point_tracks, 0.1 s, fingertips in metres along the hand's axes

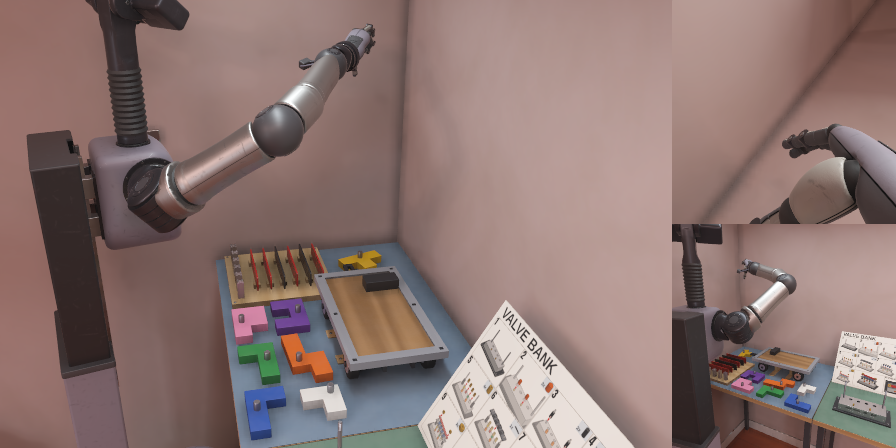R 61 -405 1568, 29 14 95, 35 -94 3, 81, tips 13 -11 103, 20 89 104, 5 90 105, -9 34 55. Base. Camera 873, 1 -91 -42
0: (347.2, 31.1, 1.455)
1: (353.6, 71.7, 1.567)
2: (368.2, 32.1, 1.570)
3 thumb: (0.013, -0.011, 0.103)
4 index: (0.020, 0.089, 0.104)
5 middle: (0.005, 0.090, 0.105)
6 ring: (-0.009, 0.034, 0.055)
base: (0.000, 0.000, 0.000)

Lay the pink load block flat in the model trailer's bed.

0: (350.8, 49.1, 1.443)
1: (358.9, 86.4, 1.558)
2: (359.9, 44.3, 1.563)
3 thumb: (0.013, -0.010, 0.103)
6 ring: (-0.009, 0.033, 0.055)
